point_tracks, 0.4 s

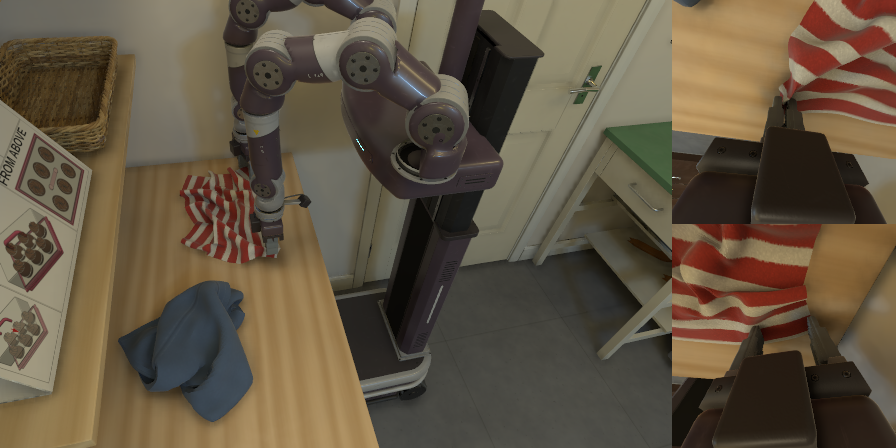R -269 -165 1382, -8 69 72, -56 -63 54, 64. L -163 59 1140, -7 69 72, -25 -71 66, 8. Base. Camera 1755, 7 -69 -72
0: (244.9, 136.8, 1.296)
1: (253.8, 177.0, 1.359)
2: (241.4, 161.5, 1.405)
10: (268.7, 212.7, 1.054)
11: (269.7, 242.3, 1.149)
12: (271.4, 250.4, 1.131)
base: (0.000, 0.000, 0.000)

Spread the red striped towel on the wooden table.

0: (245.3, 137.3, 1.298)
1: (253.2, 176.7, 1.364)
2: (242.1, 162.7, 1.405)
